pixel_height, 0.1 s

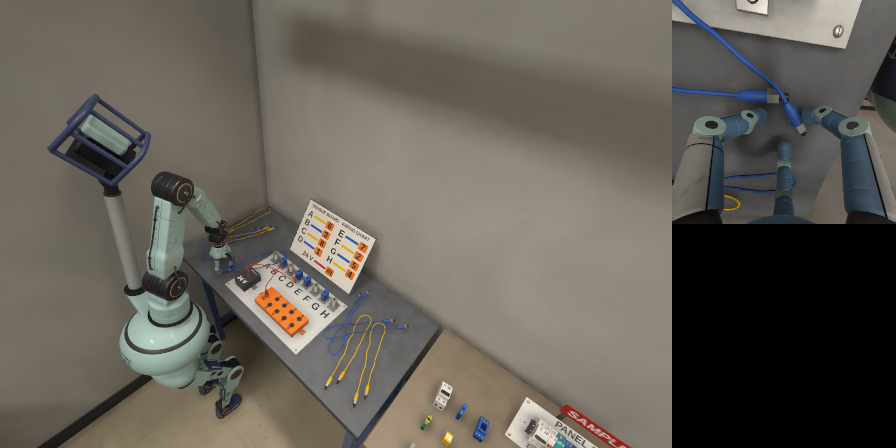R -476 1178 1039, -3 100 -5, -90 -5 -43, 45, tips 0 -31 146, 26 16 146, -26 15 147. Base. Camera 1191, 5 64 77, 100 -7 0

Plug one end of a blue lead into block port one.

R221265022500500500499t500500500i499499500m501501499
